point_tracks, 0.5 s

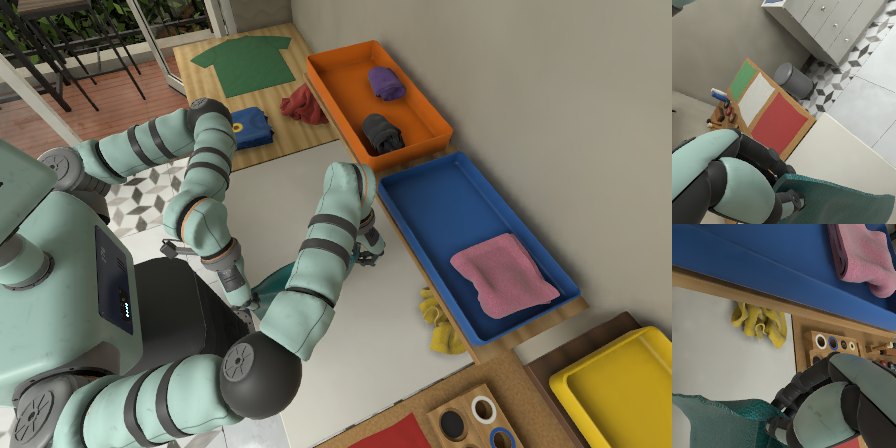R 43 62 658, -37 44 82, 84 53 9, 0, tips 12 36 103, 17 49 105, 3 49 105. L -168 138 609, 8 33 94, -43 -84 33, 0, tips 14 -35 104, 20 -45 105, 4 -44 104. Base. Camera 1696, 1 -51 -86
0: (383.4, 228.1, 0.559)
1: (351.2, 250.1, 0.657)
2: (359.3, 255.2, 0.659)
3: (0.012, 0.036, 0.103)
4: (0.017, 0.049, 0.105)
5: (0.003, 0.049, 0.105)
10: (222.9, 285.3, 0.496)
11: (246.7, 289.1, 0.612)
12: (250.1, 298.6, 0.606)
13: (0.014, -0.035, 0.104)
14: (0.020, -0.045, 0.105)
15: (0.004, -0.044, 0.104)
base: (0.000, 0.000, 0.000)

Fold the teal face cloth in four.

0: (381.8, 249.6, 0.568)
1: (354.3, 262.2, 0.675)
2: (361.1, 268.7, 0.674)
3: (0.015, 0.051, 0.096)
4: (0.017, 0.036, 0.100)
5: (0.004, 0.042, 0.102)
10: (233.9, 297.9, 0.508)
11: (251.3, 301.2, 0.623)
12: (254.8, 310.6, 0.617)
13: (0.015, -0.053, 0.095)
14: (0.017, -0.034, 0.099)
15: (0.004, -0.039, 0.101)
